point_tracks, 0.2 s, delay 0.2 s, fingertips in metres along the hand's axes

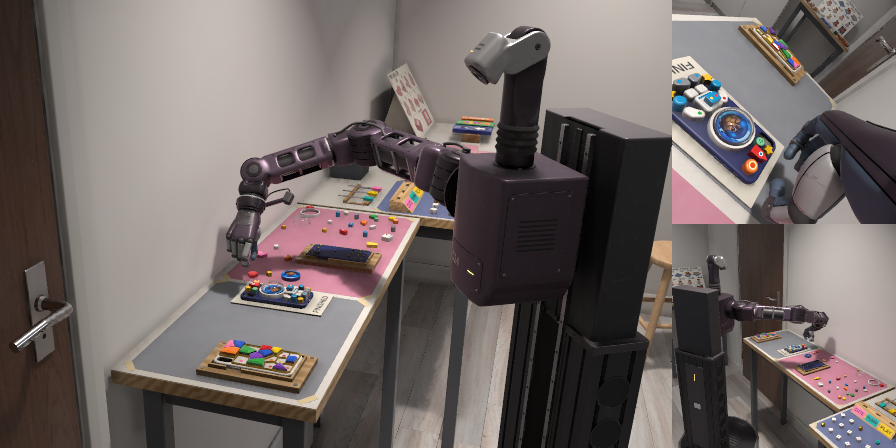R -189 88 1560, -2 94 34, -20 33 -92, 13, tips 14 21 91, 14 58 92, 6 36 62, -9 34 55, -18 33 50. Base. Camera 1500, 3 -94 -34
0: (247.7, 211.4, 1.520)
1: (251.1, 260.5, 1.575)
2: (246.3, 266.3, 1.545)
3 thumb: (0.014, 0.021, 0.091)
4 index: (0.014, 0.058, 0.092)
5 middle: (0.006, 0.036, 0.062)
6 ring: (-0.009, 0.034, 0.055)
7 little: (-0.018, 0.033, 0.050)
base: (0.000, 0.000, 0.000)

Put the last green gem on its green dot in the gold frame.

0: (247.5, 211.6, 1.518)
1: (250.8, 260.7, 1.574)
2: (246.1, 266.5, 1.543)
3 thumb: (0.014, 0.021, 0.090)
6 ring: (-0.009, 0.034, 0.054)
7 little: (-0.018, 0.033, 0.049)
base: (-0.006, -0.021, -0.040)
